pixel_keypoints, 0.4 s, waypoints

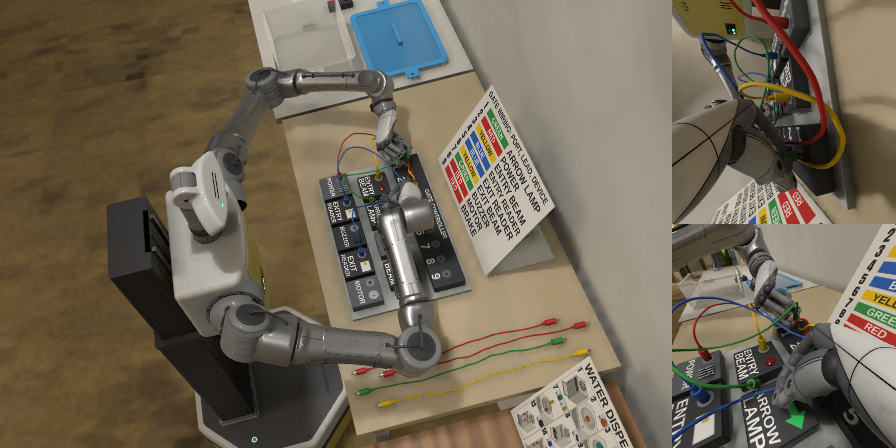R 147 -66 1856, -47 22 85, 47 -76 46, 0, tips 19 46 122, 20 55 124, 7 49 67, -11 47 60. L 207 -188 1920, 72 66 21, 53 -72 45, 1, tips 18 -39 122, 19 -63 124, 7 -49 67, -11 -47 60. Base. Camera 2399, -13 -55 -83

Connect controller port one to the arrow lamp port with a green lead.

R574447500549468500552460500t503525486i505477482m500499500r500500500 L540360498570399497568404499t501488496i502512495m500500500r500500500 B500500500
